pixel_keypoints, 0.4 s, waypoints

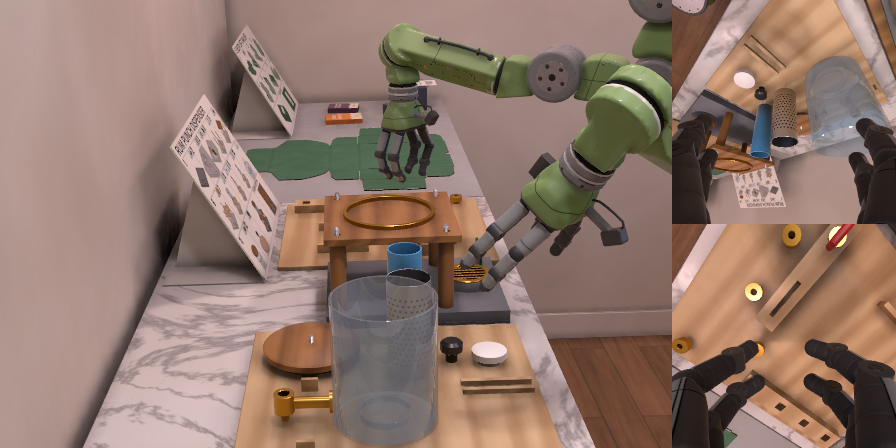R 141 -108 1912, 5 94 33, -74 26 -62, 42, tips 19 -31 147, 18 27 146, -18 27 147, -18 -27 146. L 226 37 1179, -37 64 67, -71 27 -65, 126, tips 18 74 146, 18 -74 147, -18 -74 147, -18 74 146. Base. Camera 697, -4 -94 -35

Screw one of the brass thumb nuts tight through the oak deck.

R570353540581432536560439543t500502500i500502500m500502500r500498500 L727448500t500499501i500500500m500500500r500500500 B500500500
